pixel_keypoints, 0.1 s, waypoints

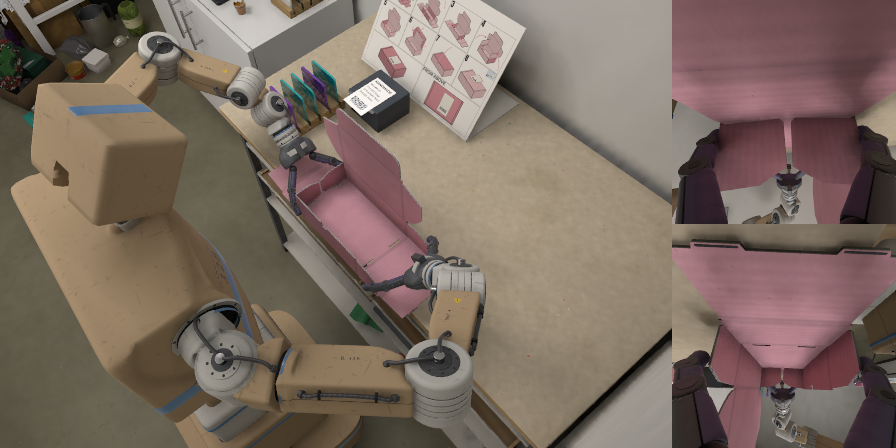R 136 84 1210, -36 -9 93, -79 56 -25, 126, tips 0 -90 136, 0 88 137. L -32 -75 1356, 53 82 21, 79 -57 24, 126, tips 0 86 139, 0 -77 144. Base. Camera 1968, -11 -53 -84

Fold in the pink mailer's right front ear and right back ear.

R590572499586530498537585500t500504504i500496503 L459391500509429501462479501t500476509i500540508 B500500500
